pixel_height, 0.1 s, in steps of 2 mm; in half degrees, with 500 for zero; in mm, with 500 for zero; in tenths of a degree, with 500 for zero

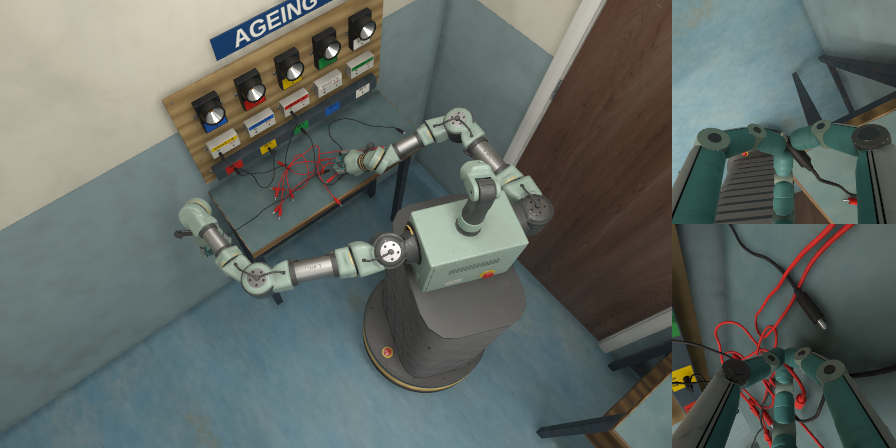R -43 1466 995, -62 67 41, 20 64 -74, 0, tips 0 -6 148, 5 3 148, -6 4 148. L -453 1421 638, -1 100 0, -57 0 82, 5, tips 0 15 131, 6 -4 131, -8 -5 132. Base. Camera 2298, -3 89 45, 100 3 0

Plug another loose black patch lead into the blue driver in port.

R344160418500498500523t500521487i476486482m524485481 L219244439500500500495t500482484i498514493m509515487 B500500500
